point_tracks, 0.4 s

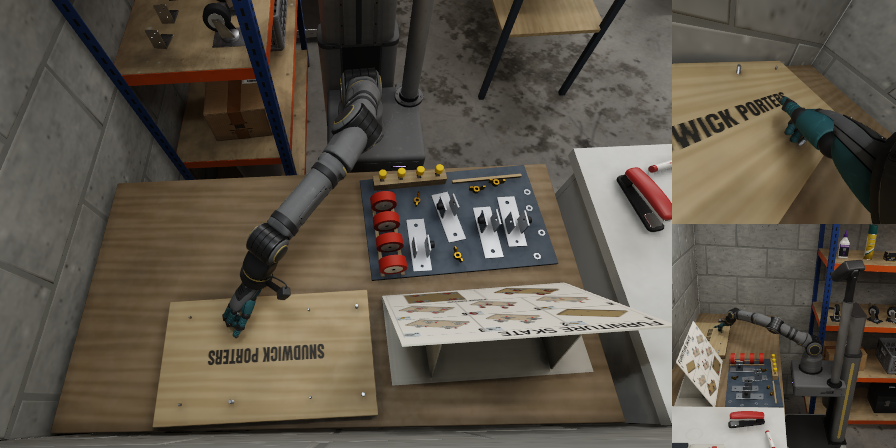R -179 208 863, 23 63 74, -91 41 -6, 0, tips 54 80 67, 20 67 88, 4 71 93. Base. Camera 890, -5 -44 -90
0: (231.7, 288.9, 0.775)
1: (259.0, 314.2, 0.864)
2: (250.7, 317.9, 0.863)
3: (0.054, 0.080, 0.067)
4: (0.020, 0.067, 0.088)
5: (0.004, 0.071, 0.093)
base: (0.000, 0.000, 0.000)

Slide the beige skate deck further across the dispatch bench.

0: (231.0, 285.0, 0.781)
1: (258.2, 310.6, 0.870)
2: (250.0, 314.3, 0.869)
5: (0.004, 0.070, 0.093)
